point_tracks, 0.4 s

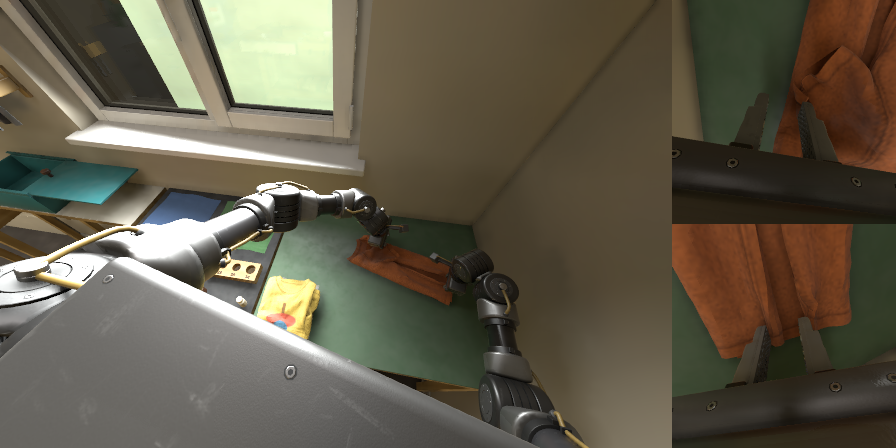R 395 203 786, 14 44 89, 38 -85 36, 30. L 190 57 867, 37 33 87, -35 91 -20, 32. Base. Head 22 53. Camera 787, 0 -60 -80
0: (459.6, 272.6, 0.680)
1: (446.1, 287.5, 0.777)
2: (448.9, 274.1, 0.795)
10: (377.8, 228.0, 0.763)
11: (381.9, 243.9, 0.862)
12: (386.1, 231.5, 0.872)
base: (0.000, 0.000, 0.000)
head: (0.384, 0.925)

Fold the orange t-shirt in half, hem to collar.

0: (464.9, 265.3, 0.656)
1: (450.3, 281.7, 0.754)
2: (453.1, 267.9, 0.771)
10: (385.5, 220.9, 0.743)
11: (388.8, 238.0, 0.842)
12: (393.0, 225.4, 0.853)
head: (0.382, 0.925)
